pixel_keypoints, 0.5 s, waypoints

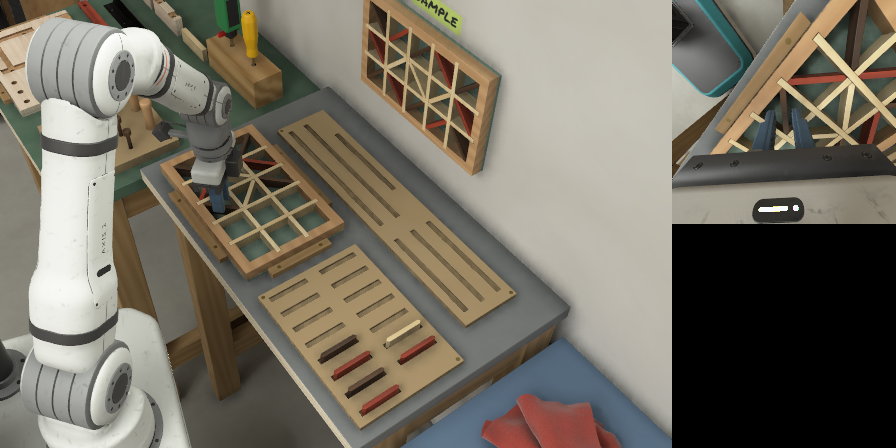R -205 -43 1394, 0 66 75, 16 -74 65, 20. Camera 1049, 0 -66 -75

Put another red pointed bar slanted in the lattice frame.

R399413455405501457407475458
